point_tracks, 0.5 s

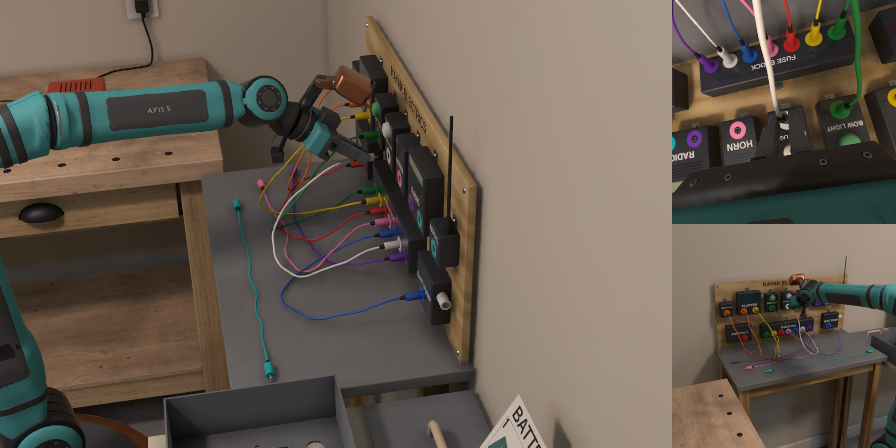R 48 -128 1886, 82 39 41, -18 -51 84, 14. Camera 1088, -3 -85 -52
0: (306.8, 126.0, 1.837)
1: (362.5, 157.9, 1.872)
2: (358.9, 149.8, 1.900)

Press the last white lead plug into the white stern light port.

0: (311.1, 126.0, 1.838)
1: (366.0, 156.2, 1.879)
2: (363.8, 151.4, 1.896)
